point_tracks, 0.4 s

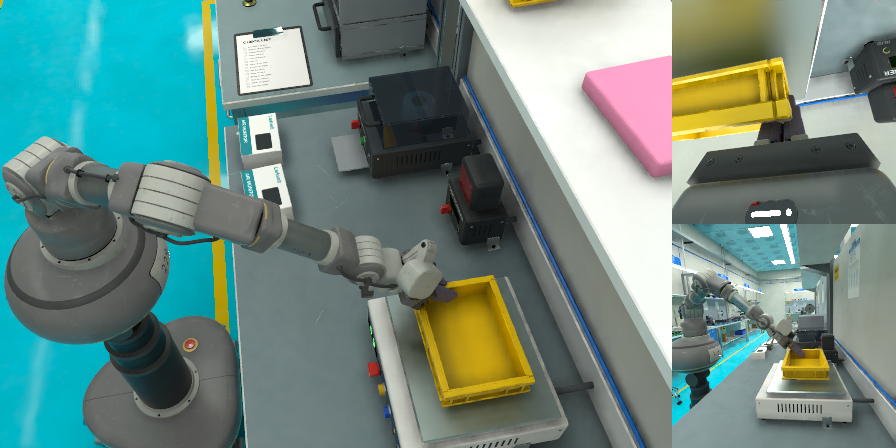R 214 131 1149, 75 31 59, -17 -77 62, 9. Camera 1141, -5 -62 -78
0: (403.6, 275.0, 1.079)
1: (448.1, 297.3, 1.140)
2: (443.9, 284.8, 1.158)

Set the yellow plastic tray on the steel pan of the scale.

0: (403.5, 280.2, 1.090)
1: (447.3, 300.1, 1.154)
2: (444.4, 291.4, 1.166)
